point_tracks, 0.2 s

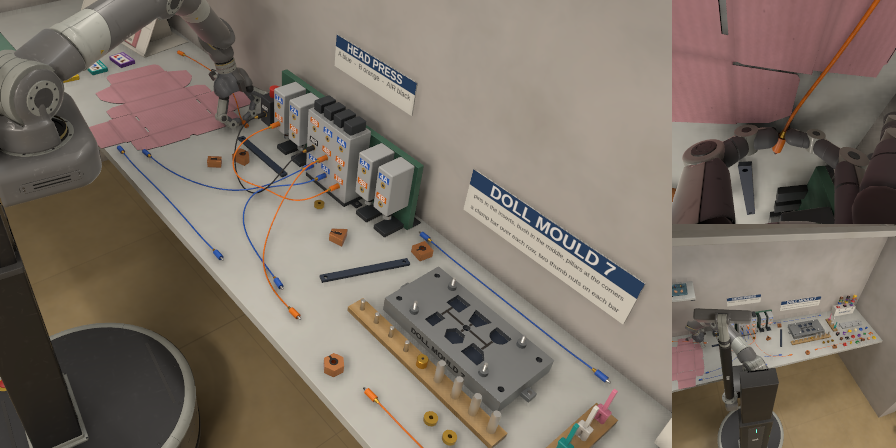R -283 -314 2003, 19 77 61, 73 -52 44, 8, tips 0 -19 157, 30 125 157, 0 12 160, -30 124 157. Base. Camera 1107, 6 -75 -66
0: (231.5, 85.5, 1.930)
1: (239.1, 122.8, 1.997)
2: (246.2, 118.7, 2.009)
3: (0.000, -0.019, 0.157)
4: (0.030, 0.125, 0.157)
5: (0.000, 0.012, 0.160)
6: (-0.030, 0.124, 0.157)
base: (0.000, 0.000, 0.000)

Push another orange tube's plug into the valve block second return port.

0: (231.6, 86.5, 1.932)
1: (239.7, 123.4, 2.000)
2: (246.1, 119.7, 2.011)
3: (0.000, -0.020, 0.158)
4: (0.030, 0.125, 0.156)
5: (0.000, 0.011, 0.160)
6: (-0.030, 0.125, 0.158)
